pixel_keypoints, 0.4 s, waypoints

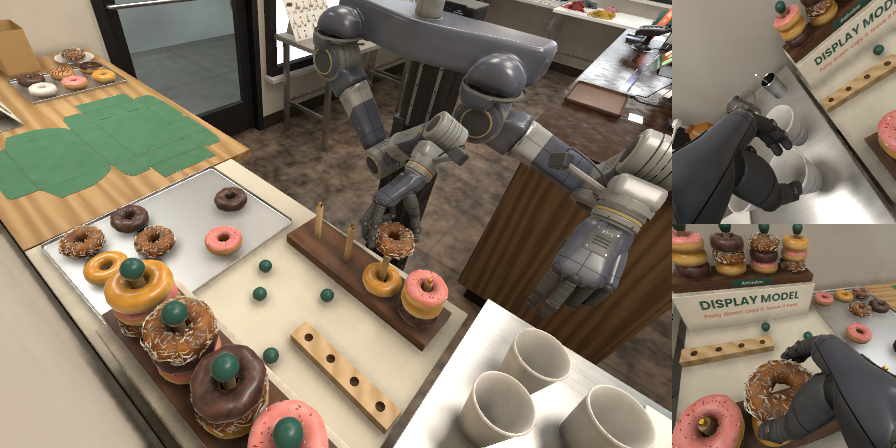R 119 30 730, 2 97 24, -98 7 -21, 80, tips 15 0 125, 23 98 126, 6 94 125, -10 41 58, -22 41 52. L 330 110 559, -10 72 68, 65 -48 60, 39, tips 15 -20 125, 24 -74 125, 6 -74 125, -10 -40 66, -21 -39 59. Base. Camera 689, 9 -72 -68

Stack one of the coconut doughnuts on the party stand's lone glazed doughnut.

R553461543571541539533546544t500505500i500500500m500496500r499500500l500500500 L750524500713585503701620497t500500500i500500500m500500500r500500500l500500499
